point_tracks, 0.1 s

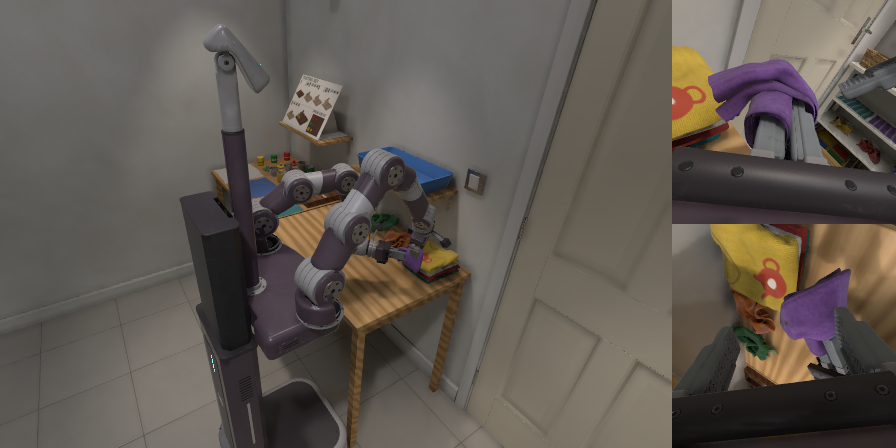R 302 68 1327, 16 42 89, -50 81 -30, 92. L 270 119 1378, 97 19 -16, -21 27 -94, 8. Base. Camera 951, 2 -86 -50
0: (421.6, 228.3, 1.220)
1: (426.7, 229.2, 1.343)
2: (413.1, 255.3, 1.310)
10: (376.1, 248.6, 1.397)
11: (408.0, 256.6, 1.365)
12: (408.2, 253.9, 1.391)
base: (0.000, 0.000, 0.000)

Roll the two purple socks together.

0: (421.6, 231.1, 1.215)
1: (425.4, 230.7, 1.340)
2: (413.9, 258.0, 1.305)
10: (376.1, 248.5, 1.397)
11: (408.0, 256.2, 1.368)
12: (408.2, 254.2, 1.388)
